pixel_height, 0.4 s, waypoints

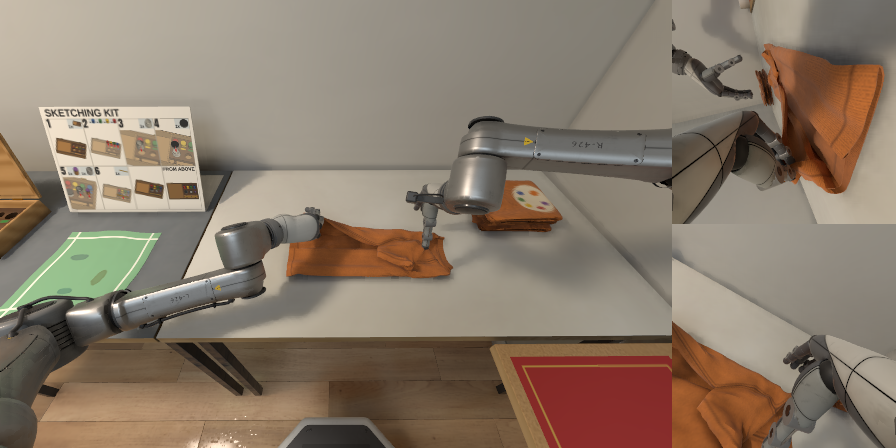R 206 450 431, -5 100 3, 17 -2 98, 104, tips 9 -10 133, 24 112 135, 6 113 135, -11 113 132. L -77 495 489, 0 46 89, -100 0 0, 0, tips 17 -41 135, 25 -57 136, 6 -56 136, -11 -52 132. Base. Head 0 46. Camera 559, 0 72 69, 100 0 0

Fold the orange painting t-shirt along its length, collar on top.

R420225109500500500477t503514501i500485501m500488500r500487500 L306219064t502482494i498509497m499506497r500499500 B500500500
